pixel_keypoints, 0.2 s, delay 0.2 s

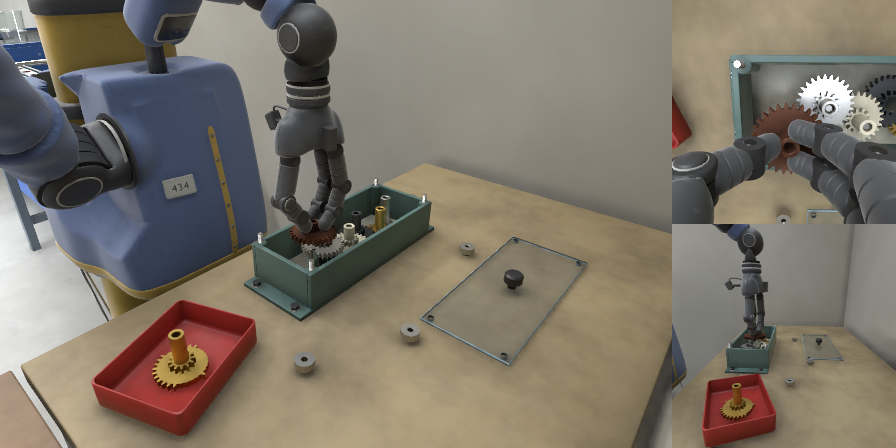R -39 -9 717, -1 88 47, 71 -33 63, 5, tips 0 -14 176, 15 13 178, -15 14 178. Base. Camera 1283, 0 -88 -48

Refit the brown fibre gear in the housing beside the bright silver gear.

R473396515469507518478500513t500510496i500493498m500492497 B500500500
